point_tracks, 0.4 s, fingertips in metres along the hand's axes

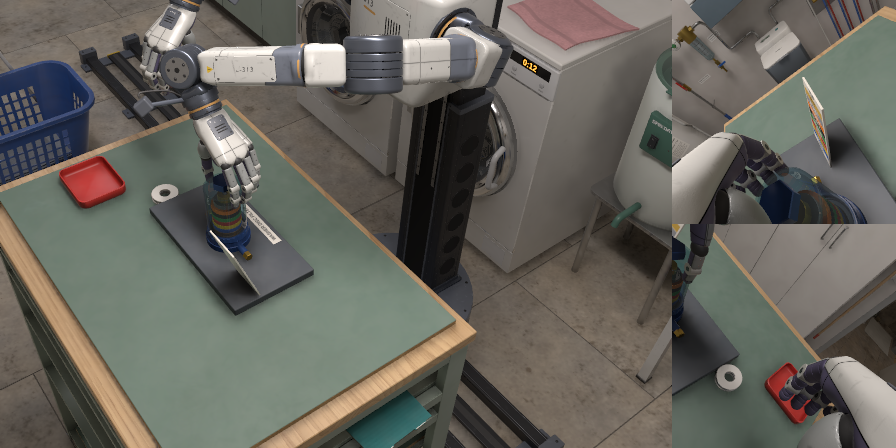R -312 -288 1582, -3 72 70, -56 57 -60, 67, tips 15 6 124, 21 88 125, 4 88 125, -12 89 122, -28 91 109. L -201 -64 1430, -3 72 70, -67 -53 52, 66, tips 15 -7 125, 21 -89 126, 4 -88 125, -13 -83 121, -28 -85 109. Base. Camera 2024, 3 -72 -70
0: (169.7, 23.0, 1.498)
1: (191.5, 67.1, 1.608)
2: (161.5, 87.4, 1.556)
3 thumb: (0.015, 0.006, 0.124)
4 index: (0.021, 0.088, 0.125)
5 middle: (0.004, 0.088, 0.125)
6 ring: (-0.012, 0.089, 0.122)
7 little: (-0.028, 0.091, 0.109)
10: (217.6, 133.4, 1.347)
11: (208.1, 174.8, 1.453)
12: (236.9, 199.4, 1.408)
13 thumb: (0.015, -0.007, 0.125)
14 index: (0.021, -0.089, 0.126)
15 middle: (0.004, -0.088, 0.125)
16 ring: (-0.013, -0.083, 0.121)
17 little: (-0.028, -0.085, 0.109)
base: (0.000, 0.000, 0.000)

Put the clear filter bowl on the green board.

0: (169.7, 23.0, 1.498)
1: (191.5, 67.0, 1.609)
2: (161.4, 87.4, 1.556)
3 thumb: (0.015, 0.005, 0.125)
4 index: (0.021, 0.089, 0.126)
7 little: (-0.027, 0.091, 0.109)
10: (216.1, 117.3, 1.323)
11: (210.7, 161.8, 1.427)
12: (231.6, 183.7, 1.387)
13 thumb: (0.015, -0.030, 0.122)
14 index: (0.020, -0.075, 0.126)
15 middle: (0.004, -0.080, 0.124)
